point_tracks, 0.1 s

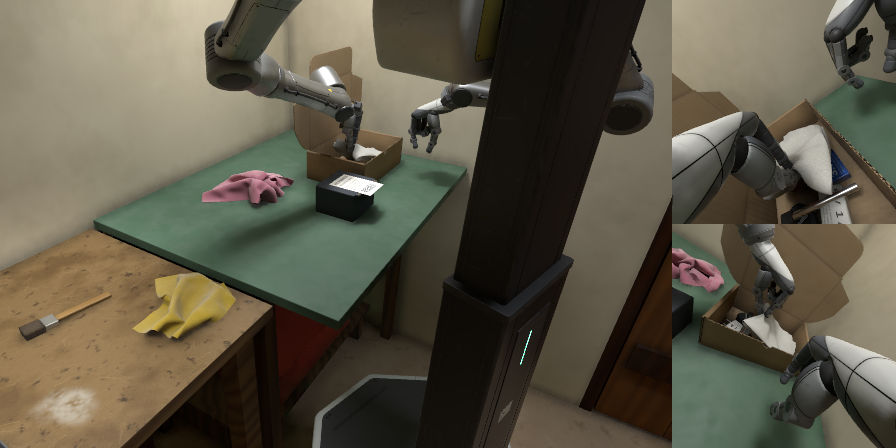R 245 -222 1275, -3 87 50, -68 -38 63, 17, tips 15 28 134, 17 74 136, 7 47 80, -11 43 71. L 48 -241 1324, 4 79 61, -46 55 -70, 0, tips 16 -37 134, 19 -53 135, 7 -48 68, -11 -47 60. Base. Camera 1350, 3 -87 -50
0: (426.7, 102.4, 1.216)
1: (426.5, 146.5, 1.264)
2: (416.2, 143.0, 1.287)
3: (0.015, 0.028, 0.134)
4: (0.017, 0.074, 0.136)
5: (0.007, 0.047, 0.080)
6: (-0.011, 0.043, 0.071)
10: (350.6, 102.1, 1.251)
11: (349.8, 142.6, 1.317)
12: (352.8, 139.7, 1.331)
13: (0.016, -0.037, 0.134)
14: (0.019, -0.053, 0.135)
15: (0.007, -0.048, 0.068)
16: (-0.011, -0.047, 0.060)
base: (0.000, 0.000, 0.000)

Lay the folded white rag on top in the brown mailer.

10: (348.2, 106.0, 1.247)
11: (346.8, 147.2, 1.308)
12: (349.8, 144.5, 1.322)
13: (0.019, -0.067, 0.122)
14: (0.024, -0.025, 0.120)
16: (-0.011, -0.046, 0.060)
